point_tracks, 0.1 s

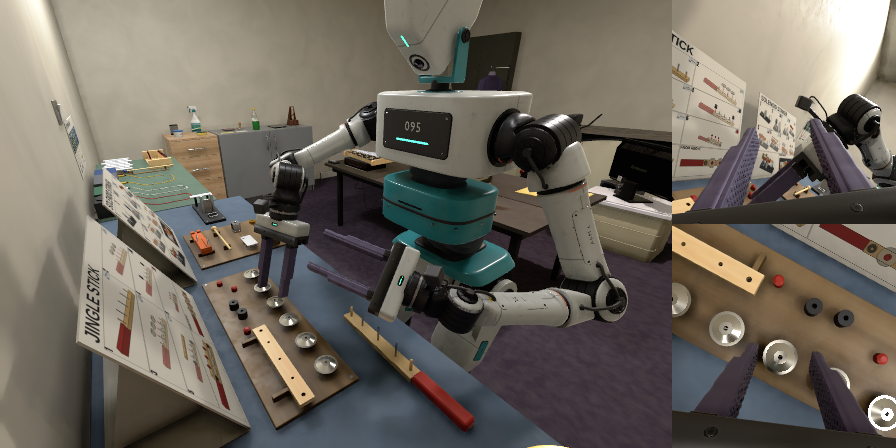R -148 148 763, -17 97 16, -81 -23 54, 58. L -25 51 606, -90 -36 23, 42 -84 33, 58. Base. Camera 1283, -1 -92 -40
0: (279.1, 236.4, 0.744)
1: (283.9, 291.4, 0.742)
2: (260.6, 280.4, 0.784)
10: (381.7, 275.9, 0.578)
11: (330.4, 232.6, 0.619)
12: (312.3, 268.8, 0.594)
base: (0.000, 0.000, 0.000)

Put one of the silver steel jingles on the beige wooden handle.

10: (380.1, 272.7, 0.593)
11: (332.1, 232.0, 0.646)
12: (313.1, 264.5, 0.613)
